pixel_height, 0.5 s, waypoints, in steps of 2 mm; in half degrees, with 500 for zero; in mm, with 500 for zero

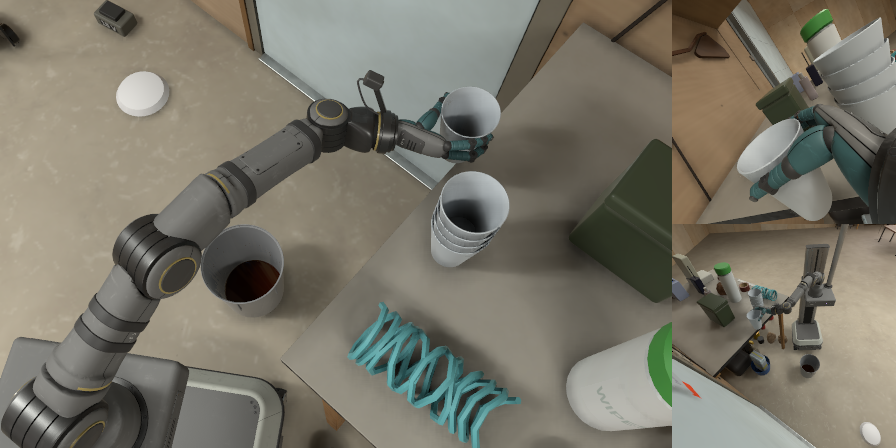R 203 774 479, 82 15 55, 56 -3 -83, 79, tips 13 -12 103, 18 81 105, 3 78 105. Camera 1879, 0 93 37, 100 0 0

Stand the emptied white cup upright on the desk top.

R510145543498492500485t500515504i500488501m501490500
